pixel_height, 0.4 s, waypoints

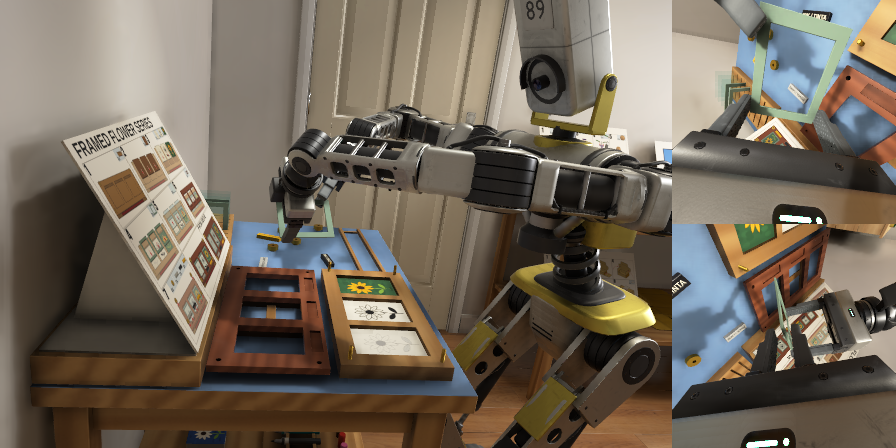R -5 241 990, -37 58 -73, 22 -70 -67, 20. L -72 268 925, -22 71 67, 22 71 -67, 84. Base. Camera 403, 3 28 96, 99 -10 0

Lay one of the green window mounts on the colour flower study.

R305186169519504505500 L301234107478504498494 B500500500
